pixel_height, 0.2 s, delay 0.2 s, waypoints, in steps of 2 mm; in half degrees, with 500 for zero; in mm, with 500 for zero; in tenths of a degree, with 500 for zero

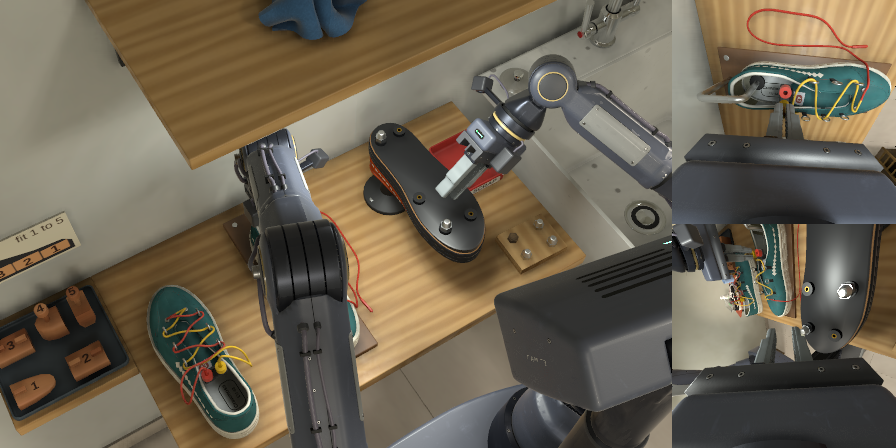R 183 1099 747, -60 71 -37, 61 71 37, 22. L -91 1213 732, 0 100 0, 52 0 -86, 4. Base. Camera 2135, 0 85 53, 100 -1 0

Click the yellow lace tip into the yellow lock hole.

R449188518 L276234461501500500496 B500500500
